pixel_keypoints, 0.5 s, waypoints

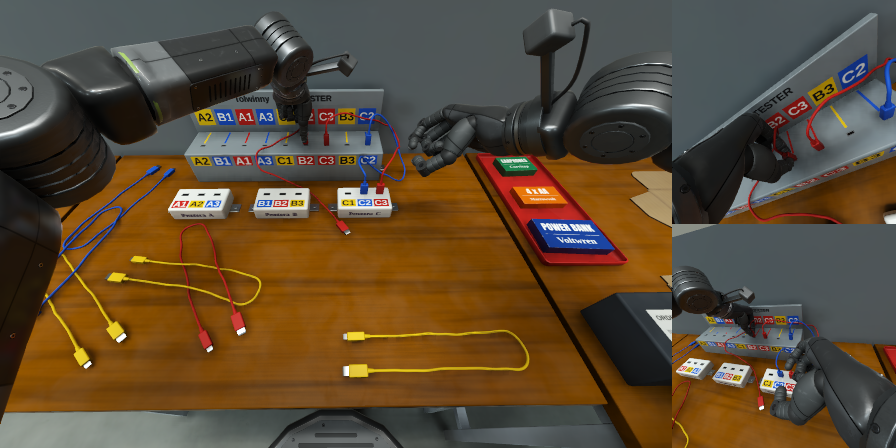R 116 -105 393, -70 43 57, 5 -76 64, 15, tips 17 26 106, 17 68 107, 6 43 74, -10 40 66, -21 39 60. L -74 -211 584, 1 64 77, 11 76 -64, 0, tips 14 -38 124, 16 -56 126, 6 -45 63, -10 -43 56, -22 -42 51. Base. Head 0 36. Camera 423, 0 -65 -76

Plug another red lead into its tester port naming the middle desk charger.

R650321503573411499569390506t500500500i500500500m500500500r500500500l500500500 L461289509468375503468366511t502485495i503516494m500500500r500500500l500500500 B500500500 E499500
